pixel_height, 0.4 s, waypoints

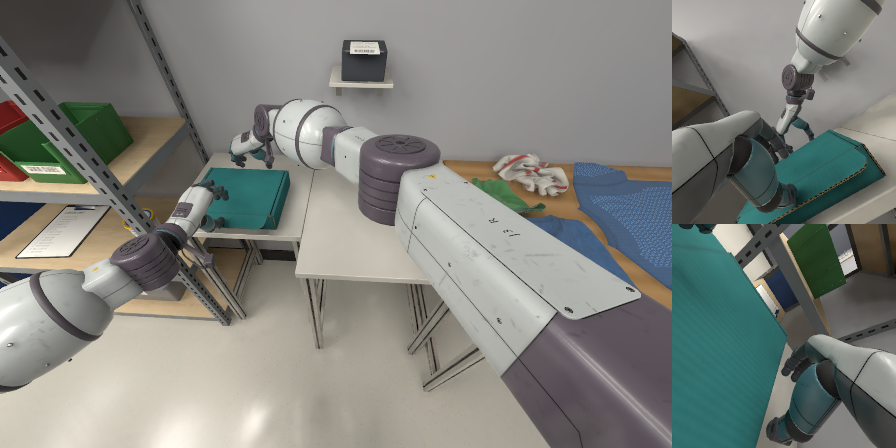R -289 515 755, -1 89 45, -99 -7 12, 76, tips 21 10 153, 30 106 155, 6 106 155. L -321 484 492, 3 75 67, -5 67 -74, 45, tips 21 -26 153, 30 -91 155, 5 -91 155. Base. Head 0 48. Camera 584, 0 74 67, 100 0 0

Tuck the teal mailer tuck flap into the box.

R255165057500500500501t500500500i500500500m500500500 L220208099500500500505t500505500 B500500500
